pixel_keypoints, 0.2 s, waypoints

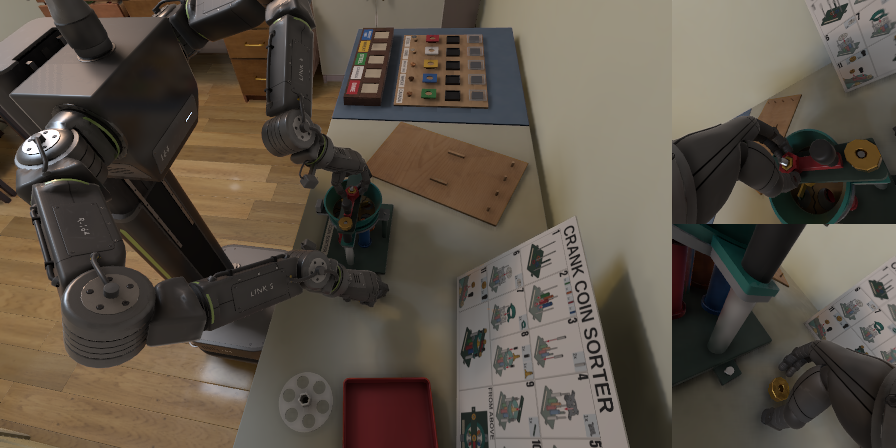R 57 153 782, 10 58 81, 98 -19 1, 51, tips 12 7 104, 20 71 105, 6 71 105, -8 34 52, -18 33 47. L 33 -70 757, 10 59 80, -94 31 -11, 21, tips 13 -22 104, 20 -56 105, 6 -56 105, -8 -34 53, -18 -33 48. Base. Camera 1556, -10 -59 -80

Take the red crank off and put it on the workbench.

R523564500508609500543600500t500499500i500501500m500501500r500500503l500500503 L511384500510451501521446499t501486496i499507498m500507498r500500498l500500498 B500500500
